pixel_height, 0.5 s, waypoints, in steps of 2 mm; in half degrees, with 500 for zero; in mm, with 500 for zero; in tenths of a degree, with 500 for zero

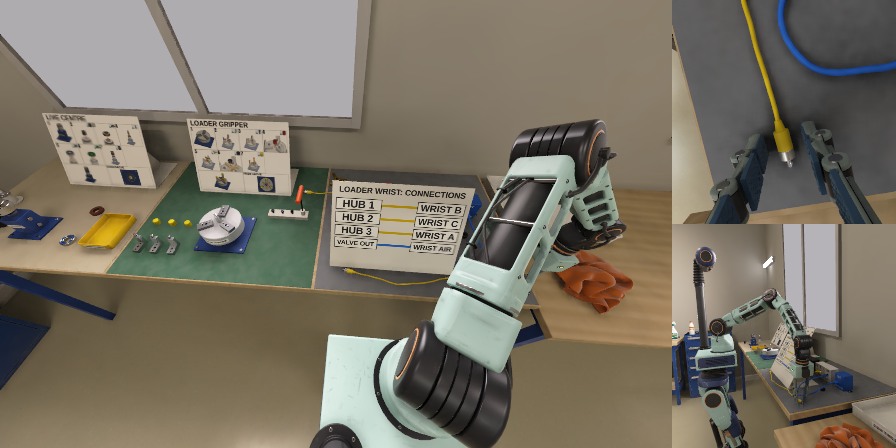R 579 692 324, -13 99 -1, 1 1 100, 36. Base. Camera 1560, 0 79 62, 100 0 0

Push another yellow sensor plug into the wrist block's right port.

R509275433500501500465 B500500500
